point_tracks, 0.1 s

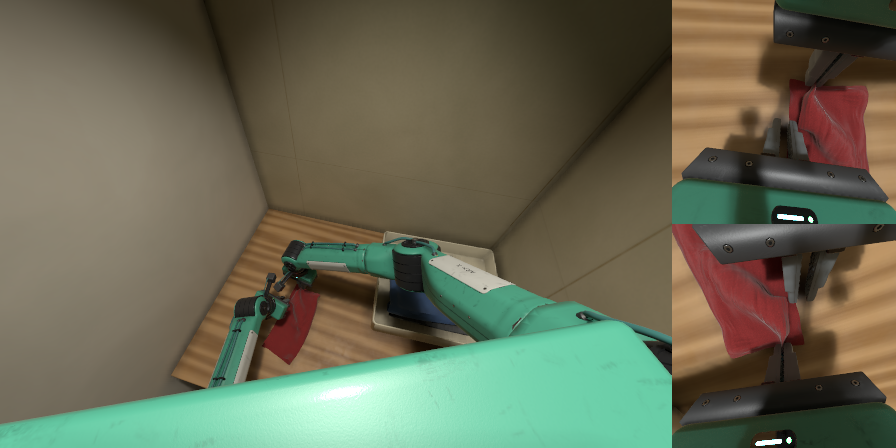R -124 226 934, -1 63 78, -90 -34 26, 2. L -188 277 914, 25 16 95, 88 38 -30, 11. Base. Head -9 52. Camera 906, 0 -62 -79
0: (298.1, 268.2, 0.841)
1: (304.1, 285.3, 0.931)
2: (299.0, 283.0, 0.937)
10: (266.1, 304.3, 0.799)
11: (286.6, 301.6, 0.909)
12: (279.7, 297.5, 0.918)
base: (0.000, 0.000, 0.000)
head: (-0.151, 0.902)

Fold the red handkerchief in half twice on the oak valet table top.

0: (298.2, 269.2, 0.846)
1: (304.3, 286.2, 0.936)
2: (298.8, 283.7, 0.942)
10: (266.3, 304.5, 0.800)
11: (286.6, 301.8, 0.910)
12: (279.7, 297.8, 0.919)
head: (-0.149, 0.905)
